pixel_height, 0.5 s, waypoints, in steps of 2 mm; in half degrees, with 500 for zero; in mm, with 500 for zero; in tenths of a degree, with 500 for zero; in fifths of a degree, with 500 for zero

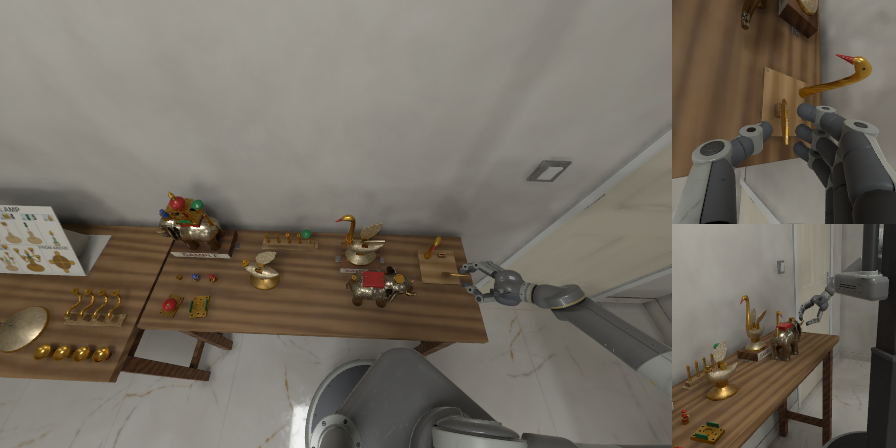R 483 879 355, -50 69 53, 5 -58 81, 30, tips 0 -28 176, 30 25 178, 0 26 178, -30 26 178. Base. Head 43 56. Camera 1777, 0 83 56, 100 0 0

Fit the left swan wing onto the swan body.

R456274433500500500485t500509500i500493500m500493500r500491500 B500500500 E498500
